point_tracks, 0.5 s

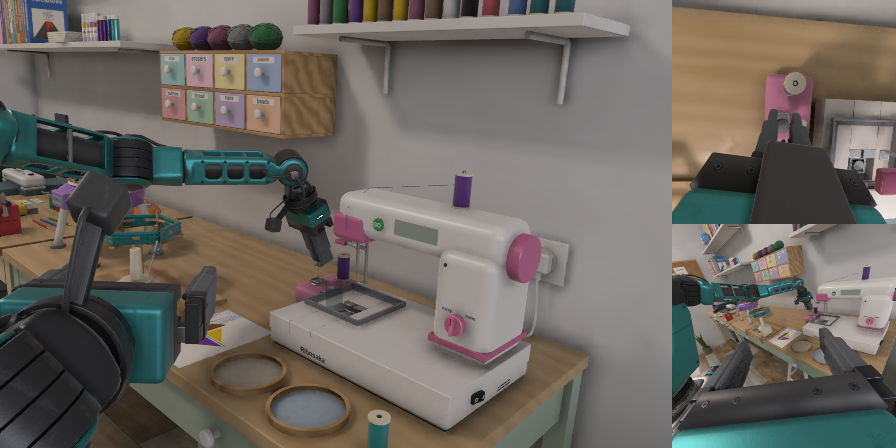R -155 48 451, -5 -18 98, 100 4 6, 94. L -31 65 1200, 28 83 47, 62 22 -75, 19. Camera 470, 4 -97 -25
0: (80.8, 341.7, 0.333)
1: (65.5, 280.4, 0.448)
2: (212.1, 285.9, 0.455)
10: (302.9, 205.4, 1.143)
11: (326.2, 256.2, 1.185)
12: (314.9, 251.4, 1.215)

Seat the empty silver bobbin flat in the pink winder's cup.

10: (302.9, 213.4, 1.148)
11: (325.3, 263.3, 1.192)
12: (315.4, 259.0, 1.218)
